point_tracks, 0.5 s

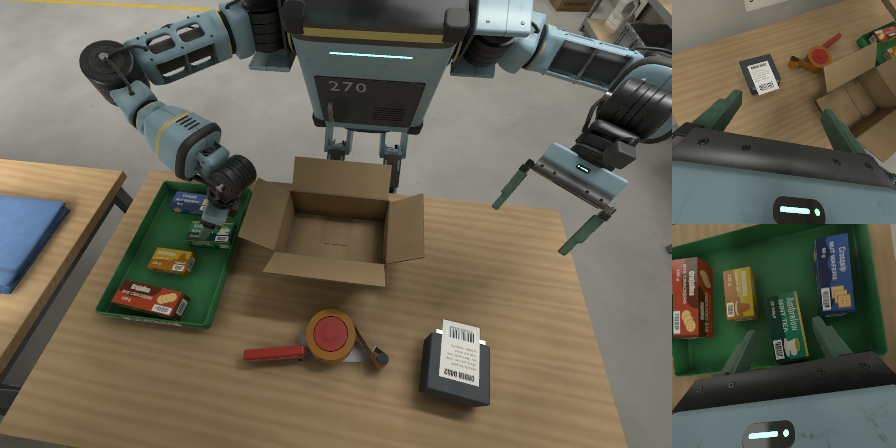R -321 -9 794, -54 42 73, 6 -84 53, 76. L 325 1 524, -50 79 36, -68 -62 40, 110. Base. Camera 1520, -1 -54 -84
0: (220.7, 196.5, 0.706)
1: (202.1, 235.8, 0.769)
2: (212.7, 203.8, 0.820)
10: (587.1, 161.8, 0.481)
11: (495.6, 200.5, 0.550)
12: (568.1, 248.9, 0.499)
base: (0.000, 0.000, 0.000)

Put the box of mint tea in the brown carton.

0: (215.1, 211.2, 0.760)
1: (198.6, 247.0, 0.823)
2: (208.5, 216.3, 0.874)
10: (587.3, 161.9, 0.481)
11: (495.8, 200.5, 0.550)
12: (568.2, 248.9, 0.499)
